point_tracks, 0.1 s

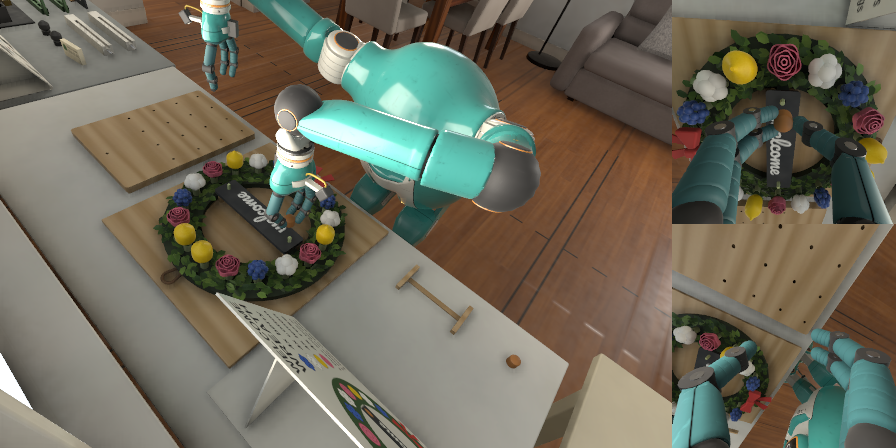R -273 -349 871, -16 66 73, 21 -70 68, 60, tips 0 -39 145, 12 38 146, -12 38 146. L -90 -13 714, -15 66 74, -66 48 -57, 14, tips 0 17 145, 12 -14 146, -12 -13 146. Base. Camera 1413, 16 -66 -74
0: (215.8, 21.8, 0.783)
1: (212.6, 83.1, 0.844)
2: (226.8, 68.5, 0.898)
3: (0.000, -0.039, 0.145)
4: (0.012, 0.038, 0.146)
5: (-0.012, 0.038, 0.146)
10: (292.7, 169.0, 0.625)
11: (281.9, 220.5, 0.704)
12: (294.7, 212.3, 0.723)
13: (0.000, 0.017, 0.145)
14: (0.012, -0.014, 0.146)
15: (-0.012, -0.013, 0.146)
base: (0.000, 0.000, 0.000)

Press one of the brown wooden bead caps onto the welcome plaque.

0: (215.7, 21.9, 0.783)
1: (212.5, 83.2, 0.844)
2: (226.7, 68.6, 0.898)
5: (-0.012, 0.039, 0.146)
10: (293.0, 178.2, 0.640)
11: (285.0, 226.0, 0.722)
12: (292.4, 221.2, 0.734)
13: (0.000, 0.012, 0.143)
14: (0.012, -0.010, 0.145)
15: (-0.012, -0.009, 0.145)
